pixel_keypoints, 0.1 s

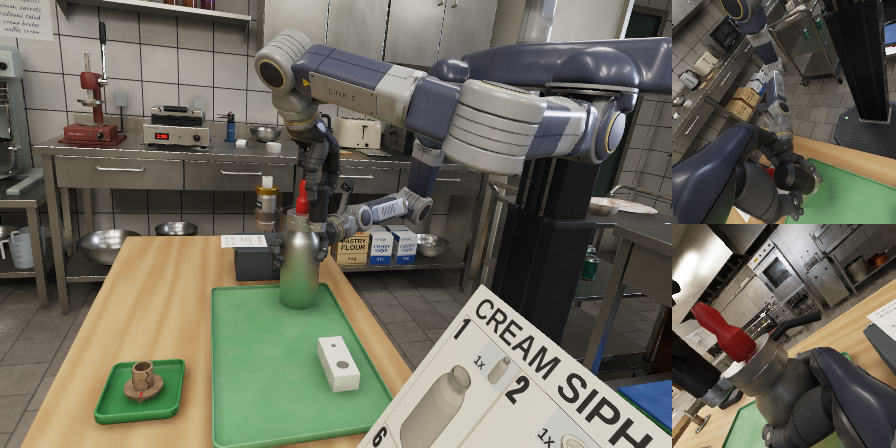R -68 59 814, 0 47 -88, -99 -10 -5, 62, tips 16 11 124, 21 92 126, 5 84 125, -13 89 121, -27 96 107. L -30 -58 753, -9 95 30, -41 24 -88, 36, tips 16 -21 125, 23 -72 125, 5 -72 125, -10 -43 56, -22 -42 51. Base. Camera 1266, 9 -95 -30

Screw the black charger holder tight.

R468503501481548500447544501t496525497i500492501m500499500r500500500l501489504 L488348498482457492483445505t499501500i500500500m501499500r500503506l500502505 B500500500
